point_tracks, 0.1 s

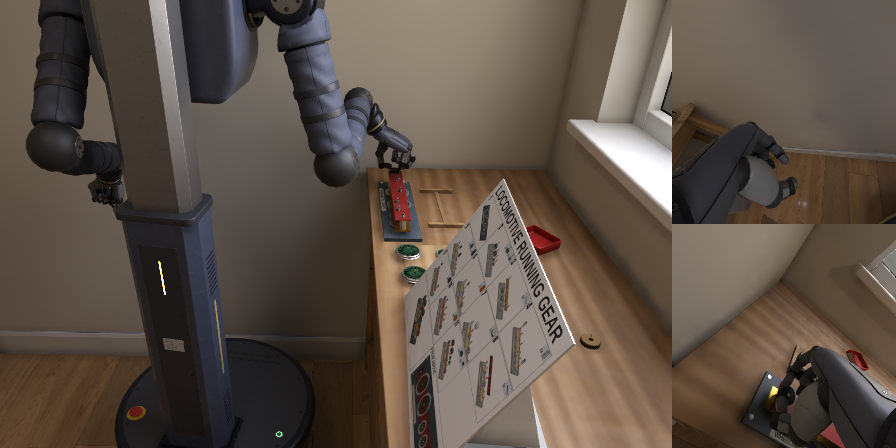R 160 -144 1506, 0 87 50, 100 1 -1, 8, tips 18 30 106, 18 62 108, 7 45 62, -10 42 56, -22 41 51. L -596 -36 1516, -1 88 48, 59 39 -71, 10, tips 15 -29 124, 15 -64 126, 6 -44 74, -10 -40 66, -22 -39 59. Base. Camera 1418, 1 -87 -49
0: (396.7, 127.7, 1.446)
1: (388.9, 169.9, 1.506)
2: (399.3, 170.0, 1.505)
3: (0.018, 0.030, 0.106)
4: (0.018, 0.062, 0.108)
5: (0.007, 0.045, 0.062)
6: (-0.010, 0.042, 0.056)
7: (-0.022, 0.041, 0.051)
10: (108.1, 169.3, 1.458)
11: (118.3, 211.9, 1.506)
12: (114.9, 207.8, 1.527)
13: (0.015, -0.029, 0.124)
14: (0.015, -0.064, 0.126)
15: (0.006, -0.044, 0.074)
16: (-0.010, -0.040, 0.066)
17: (-0.022, -0.039, 0.059)
base: (0.000, 0.000, 0.000)

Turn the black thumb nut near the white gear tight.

0: (397.0, 129.4, 1.441)
1: (390.6, 171.8, 1.500)
2: (398.0, 171.9, 1.499)
3: (0.021, 0.048, 0.097)
4: (0.022, 0.044, 0.098)
6: (-0.011, 0.042, 0.056)
7: (-0.021, 0.041, 0.051)
10: (107.8, 169.3, 1.456)
11: (118.0, 211.9, 1.504)
12: (114.6, 207.8, 1.525)
14: (0.015, -0.064, 0.125)
17: (-0.021, -0.039, 0.059)
